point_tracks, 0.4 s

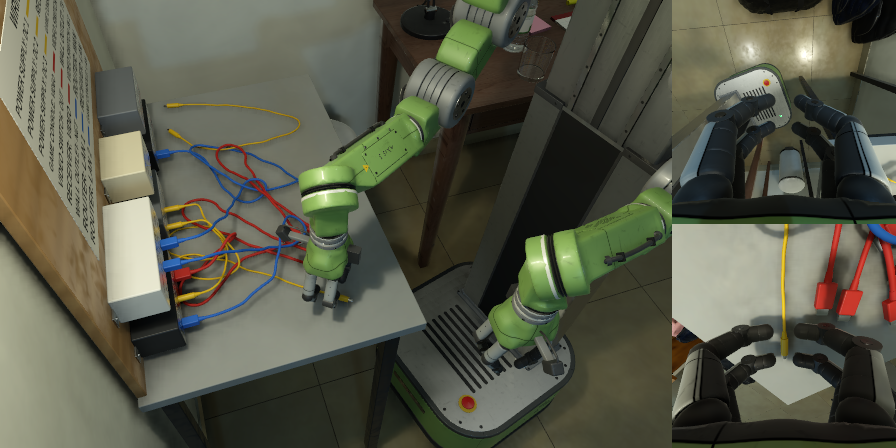R -12 113 950, -1 63 78, 32 -74 60, 19, tips 18 -18 130, 18 17 131, -18 17 131, -18 -17 131. L 270 208 849, -1 62 78, -98 15 -13, 20, tips 18 18 147, 18 -18 147, -18 -18 147, -18 18 147. Base. Camera 841, 0 -63 -78
0: (327.9, 246.1, 0.857)
1: (324.6, 294.8, 0.939)
2: (331.7, 277.2, 0.962)
3: (0.018, -0.018, 0.130)
4: (0.018, 0.017, 0.131)
5: (-0.018, 0.017, 0.131)
6: (-0.018, -0.017, 0.131)
10: (525.7, 316.3, 0.756)
11: (492.3, 355.2, 0.847)
12: (515.5, 350.6, 0.852)
13: (0.018, 0.018, 0.147)
14: (0.018, -0.018, 0.147)
15: (-0.018, -0.018, 0.147)
16: (-0.018, 0.018, 0.147)
base: (0.000, 0.000, 0.000)

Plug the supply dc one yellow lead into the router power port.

0: (329.0, 255.6, 0.879)
1: (325.0, 301.8, 0.962)
2: (333.4, 285.2, 0.984)
3: (0.018, -0.017, 0.130)
10: (525.6, 316.3, 0.756)
11: (492.2, 355.2, 0.847)
12: (515.5, 350.6, 0.852)
13: (0.018, 0.017, 0.147)
15: (-0.018, -0.017, 0.147)
